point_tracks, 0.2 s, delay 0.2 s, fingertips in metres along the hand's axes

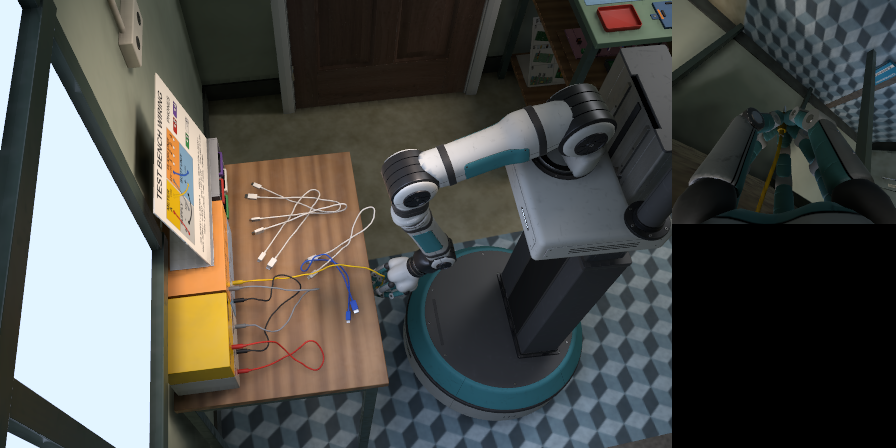R 121 183 1870, -60 44 67, -9 80 -60, 8, tips 0 -13 147, 11 -4 147, 6 9 150, -8 10 148, -14 -5 147. Base. Camera 2360, 0 -50 -87
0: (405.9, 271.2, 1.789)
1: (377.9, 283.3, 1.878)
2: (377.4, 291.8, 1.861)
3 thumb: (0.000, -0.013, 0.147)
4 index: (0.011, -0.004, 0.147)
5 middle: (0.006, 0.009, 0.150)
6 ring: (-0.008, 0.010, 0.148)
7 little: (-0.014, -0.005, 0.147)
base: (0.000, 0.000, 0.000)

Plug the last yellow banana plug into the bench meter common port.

0: (405.9, 271.3, 1.789)
1: (377.8, 284.6, 1.876)
2: (377.5, 290.6, 1.864)
3 thumb: (0.000, 0.000, 0.139)
4 index: (-0.008, 0.003, 0.134)
5 middle: (-0.007, -0.009, 0.133)
6 ring: (0.005, -0.007, 0.134)
7 little: (0.006, 0.002, 0.135)
